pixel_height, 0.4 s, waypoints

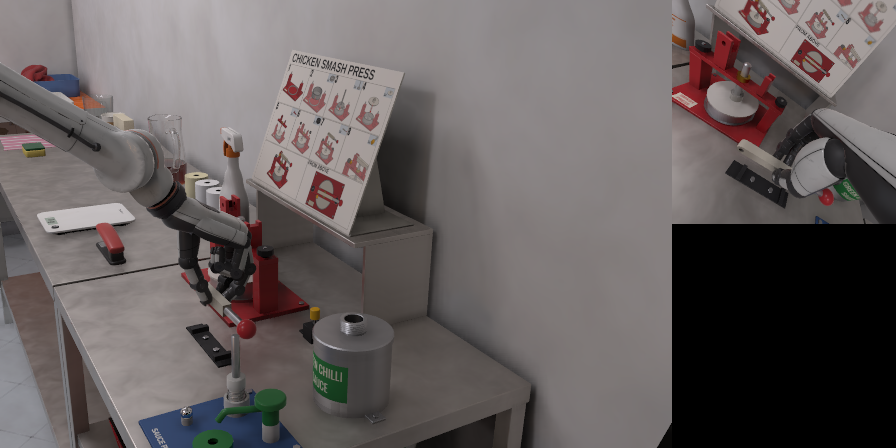R -196 514 1118, 0 100 3, 86 -2 51, 10, tips 21 51 177, 34 81 179, 9 83 178, -14 60 79, -31 59 72. Base. Camera 615, 1 33 95, 100 -2 0

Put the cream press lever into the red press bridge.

R230211206515501495490t503531488i497484494m499487494r500500500l501499500 B500500500
